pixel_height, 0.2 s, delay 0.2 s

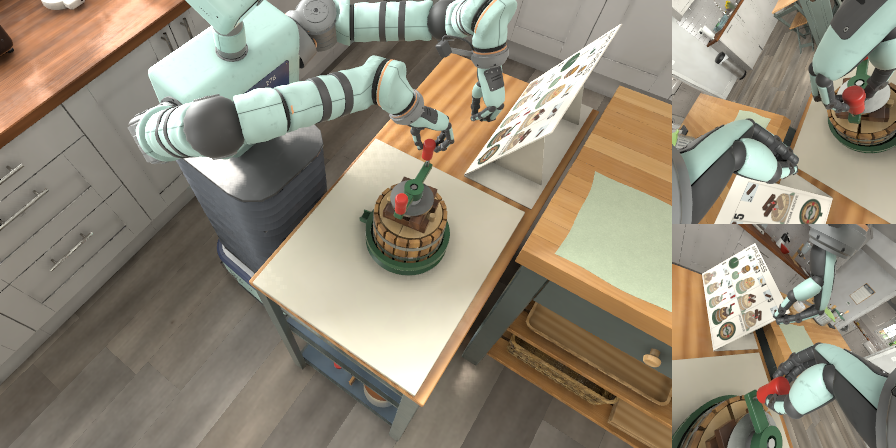R 146 718 605, 1 100 0, 100 -1 -5, 18, tips 13 24 104, 21 54 105, 5 55 105. L 246 701 667, -12 97 23, -45 -26 85, 0, tips 13 -35 104, 20 -42 105, 5 -42 105. Base. Camera 1016, -5 86 51, 100 6 0

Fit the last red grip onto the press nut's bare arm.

R429148288500500499486t501511497i498495499m500494498 L476113315t500496499i500502499m500502499 B500500500
